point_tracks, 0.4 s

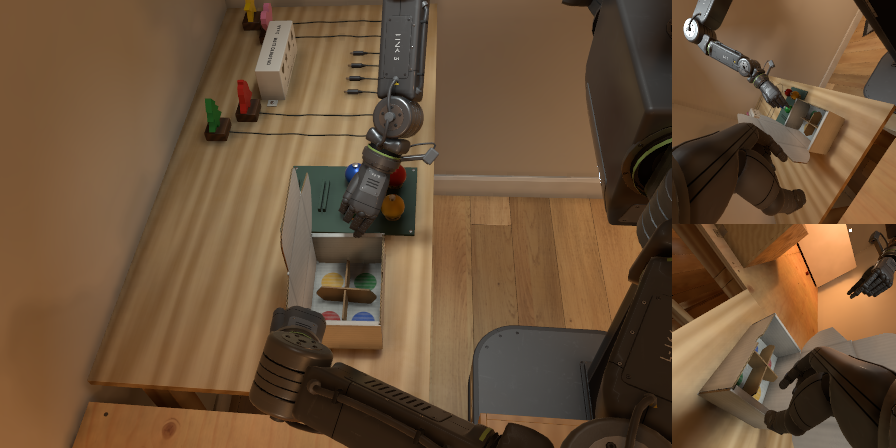R 42 -1 1092, -24 52 82, -29 77 -58, 18, tips 12 18 105, 13 60 105, 5 36 63, -8 34 55, -18 33 50. L -50 169 800, -24 53 81, -24 78 -58, 24, tips 13 -14 104, 13 -65 105, 5 -36 62, -9 -34 56, -18 -32 50. Base. Camera 983, -10 -62 -78
0: (379.8, 183.2, 0.994)
1: (362.0, 214.3, 1.103)
2: (356.3, 230.8, 1.081)
3: (0.012, 0.018, 0.105)
4: (0.013, 0.060, 0.105)
5: (0.005, 0.036, 0.063)
6: (-0.008, 0.034, 0.055)
7: (-0.018, 0.033, 0.050)
10: (316.5, 315.7, 0.702)
11: (291.6, 369.8, 0.787)
12: (301.2, 338.9, 0.812)
13: (0.013, -0.014, 0.104)
14: (0.013, -0.065, 0.105)
15: (0.005, -0.036, 0.062)
16: (-0.009, -0.034, 0.056)
17: (-0.018, -0.032, 0.050)
base: (0.000, 0.000, 0.000)

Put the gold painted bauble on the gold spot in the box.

0: (413.0, 151.0, 1.055)
1: (388.2, 180.1, 1.163)
2: (382.0, 190.5, 1.148)
3: (0.013, 0.026, 0.104)
4: (0.014, 0.049, 0.104)
5: (0.005, 0.036, 0.062)
10: (316.7, 315.1, 0.702)
11: (291.7, 369.4, 0.787)
12: (301.4, 338.5, 0.813)
13: (0.014, -0.014, 0.104)
14: (0.014, -0.065, 0.106)
16: (-0.009, -0.033, 0.056)
